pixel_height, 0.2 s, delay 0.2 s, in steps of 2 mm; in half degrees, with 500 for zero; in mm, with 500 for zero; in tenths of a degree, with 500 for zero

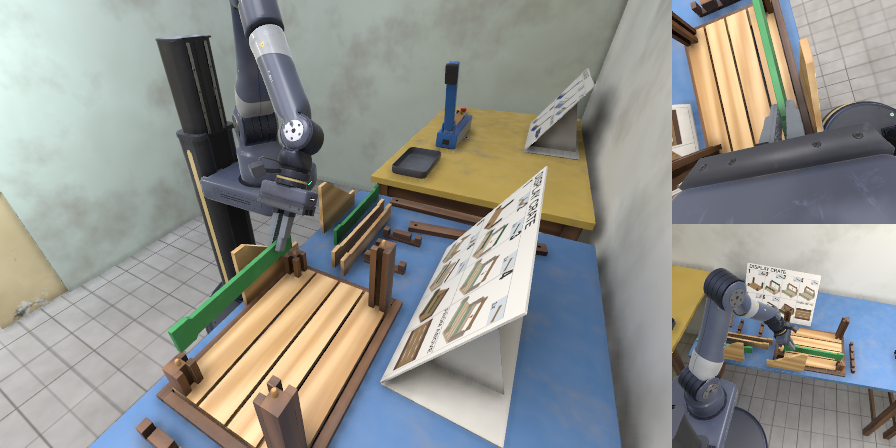R -131 398 525, -27 85 -46, -87 0 50, 9. Base. Camera 1293, -2 56 83, 100 3 0

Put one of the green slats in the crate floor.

R279251437500500500491 B500500500
